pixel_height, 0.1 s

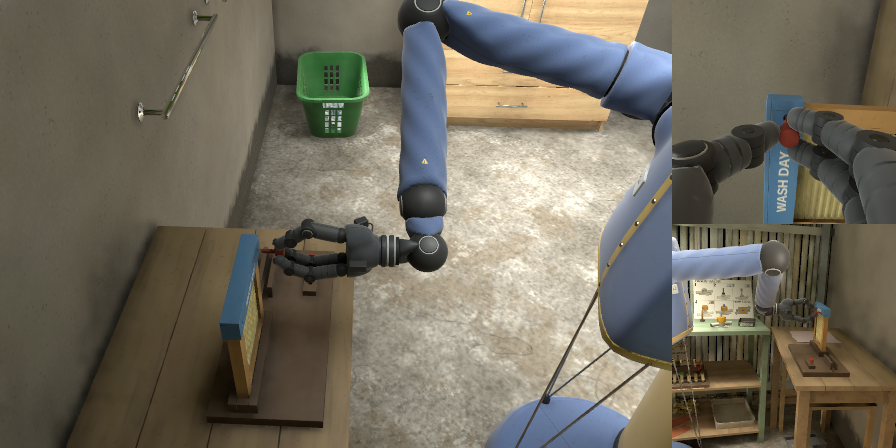R -93 765 811, -100 3 5, 3 100 -1, 5, tips 0 -14 177, 15 12 178, -15 14 178. Base. Camera 1023, 0 65 76, 100 0 0

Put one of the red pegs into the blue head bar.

R283249257500500500495t500505498i500499500m500496499 B500500500
